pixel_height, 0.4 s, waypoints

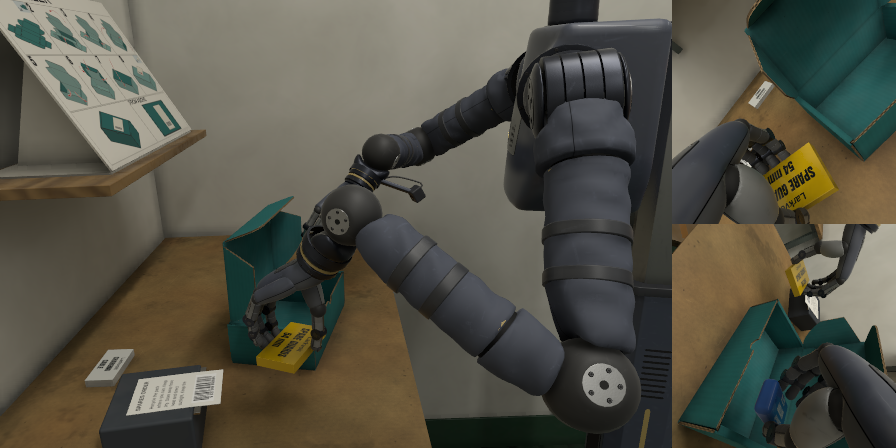R -35 360 919, -47 87 17, -34 0 -94, 32, tips 16 21 125, 21 69 126, 4 68 125, -13 62 122, -27 64 109. L -78 378 646, 0 100 0, 91 0 -42, 53, tips 15 -10 125, 21 -78 126, 4 -78 125, -12 -77 122, -27 -75 109. Base. Camera 487, -1 31 95, 100 4 0

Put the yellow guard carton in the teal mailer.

R303280082501489502485t501514498i500490497m500496499r500500500l500500500 L291335110500500500485t498486499i500507499m500503500r499502500l500499500 B500500500
